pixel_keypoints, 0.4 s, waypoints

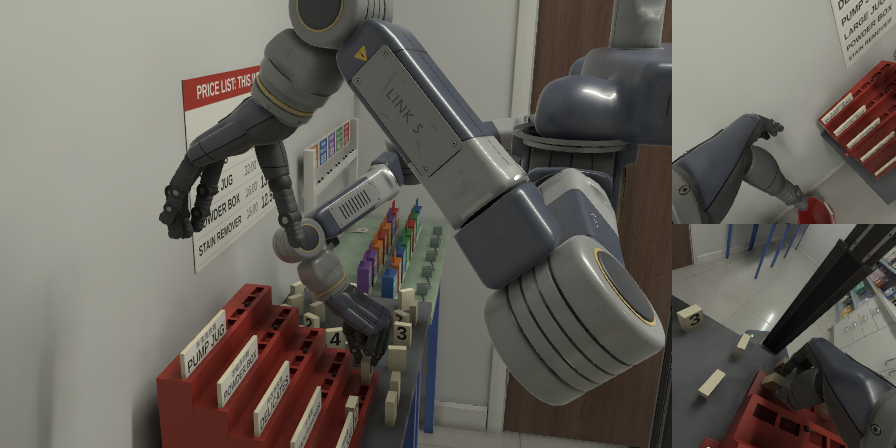R 53 224 1114, -1 93 37, 97 10 -23, 3, tips 15 34 124, 16 58 126, 7 45 65, -10 42 57, -22 41 52. L -93 5 658, 1 95 30, 92 11 -37, 96, tips 15 12 123, 21 -106 124, 4 -106 125, -13 -107 122, -28 -104 102. Base. Camera 610, 0 -96 -30

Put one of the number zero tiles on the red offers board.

R533604513525700505536702506t501509498i501492498r500500500l501499501 L401325501458516501357496501 B500500500
